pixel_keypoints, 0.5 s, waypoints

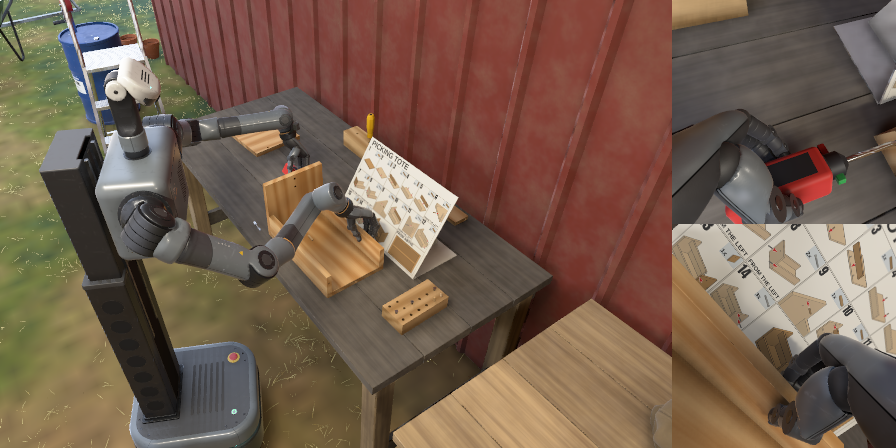R 87 38 1774, 17 87 47, 82 -39 42, 11, tips 17 33 123, 25 60 125, 6 61 124, -14 61 121. L -150 -191 2053, -18 98 -5, -69 -16 -71, 35, tips 14 -20 123, 26 -71 124, 6 -72 125, -15 -73 121. Base. Camera 2048, -1 -76 -66

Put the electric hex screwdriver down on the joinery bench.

R520468500523518501528514499t510548470i497468483m500485492r501489496 L465378500455421502464425497t509448475i497531488m500522491r497505499 B500500500
